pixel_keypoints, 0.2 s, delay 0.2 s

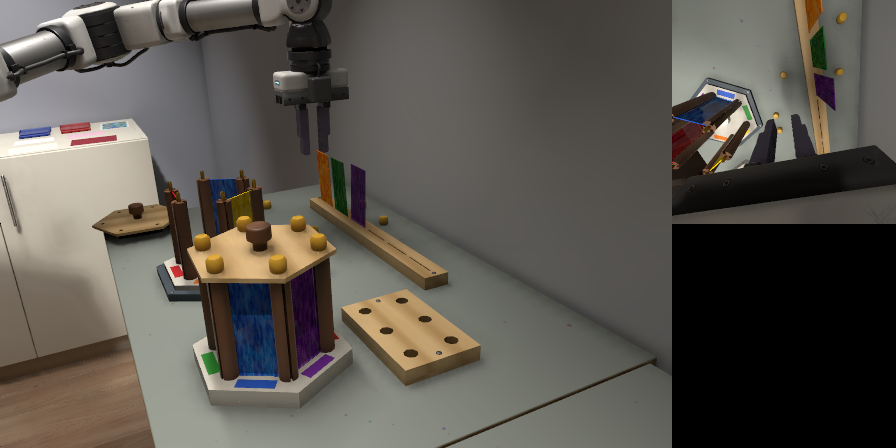R -36 -129 944, 4 94 35, 91 -18 38, 22. Base. Camera 388, -5 -93 -35

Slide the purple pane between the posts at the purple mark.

R514285546506393545527388545 B500500500
